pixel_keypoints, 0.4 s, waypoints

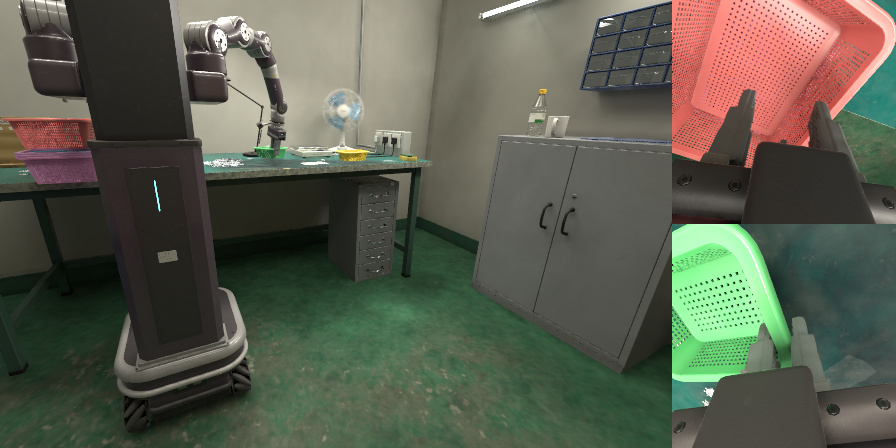R -310 -364 1549, -18 85 49, 65 48 -59, 16. L -905 -435 1064, 0 95 33, 79 -20 58, 50. Base. Camera 963, 2 -95 -32

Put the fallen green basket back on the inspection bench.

R440357503437391500439394506 L227255496249313496222312495 B500500500
